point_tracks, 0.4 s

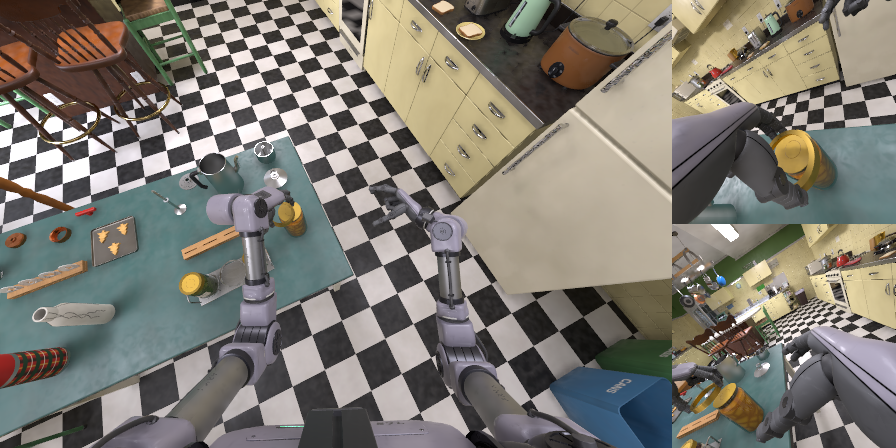R 122 -56 700, -90 17 40, -2 -93 36, 96, tips 15 -10 123, 26 104 125, 5 104 125, -11 40 66, -27 38 59. L -182 -36 740, 2 38 93, -54 79 -31, 79, tips 15 1 124, 25 -93 125, 5 -93 125, -12 -43 56, -28 -40 51. Base. Camera 888, 0 -37 -93
0: (413.9, 196.8, 0.653)
1: (375.5, 222.5, 0.679)
2: (372.5, 189.0, 0.722)
3: (0.015, -0.010, 0.123)
4: (0.026, 0.104, 0.125)
5: (0.005, 0.104, 0.125)
6: (-0.011, 0.040, 0.066)
7: (-0.027, 0.038, 0.059)
10: (269.2, 194.1, 0.629)
11: (270.6, 223.9, 0.725)
12: (288.9, 200.8, 0.755)
13: (0.015, 0.001, 0.124)
14: (0.025, -0.093, 0.125)
15: (0.005, -0.093, 0.125)
16: (-0.012, -0.043, 0.056)
17: (-0.028, -0.040, 0.051)
base: (0.000, 0.000, 0.000)

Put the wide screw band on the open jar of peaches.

0: (373.7, 191.1, 0.727)
1: (342.2, 217.4, 0.738)
2: (336.3, 187.1, 0.779)
3: (0.015, -0.012, 0.123)
4: (0.026, 0.106, 0.124)
5: (0.005, 0.107, 0.125)
6: (-0.011, 0.040, 0.065)
10: (277.4, 189.1, 0.650)
11: (278.5, 216.6, 0.749)
12: (293.2, 197.5, 0.775)
13: (0.017, -0.023, 0.124)
14: (0.024, -0.080, 0.125)
15: (0.005, -0.082, 0.124)
17: (-0.028, -0.041, 0.051)
